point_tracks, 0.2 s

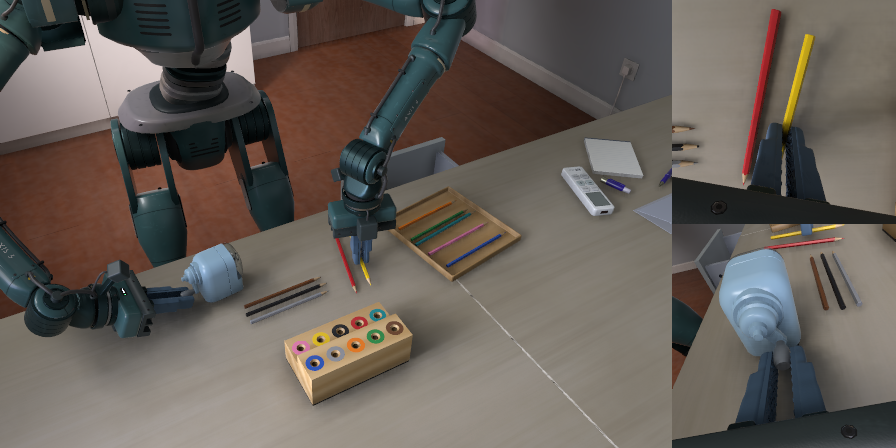R -258 125 982, 76 -1 65, 55 55 -63, 13. L 46 58 1066, 1 76 65, 97 -16 17, 6. Base. Camera 762, 0 -76 -65
0: (110.8, 303.7, 0.904)
1: (178.6, 290.7, 0.993)
2: (186.1, 303.1, 0.972)
10: (361.2, 203.8, 0.988)
11: (366.6, 253.6, 1.069)
12: (353.0, 255.9, 1.064)
base: (0.000, 0.000, 0.000)

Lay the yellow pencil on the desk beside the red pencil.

0: (111.0, 303.6, 0.904)
1: (178.9, 290.8, 0.993)
2: (186.1, 302.8, 0.973)
10: (360.9, 208.8, 0.997)
11: (369.3, 257.5, 1.078)
12: (350.6, 260.8, 1.072)
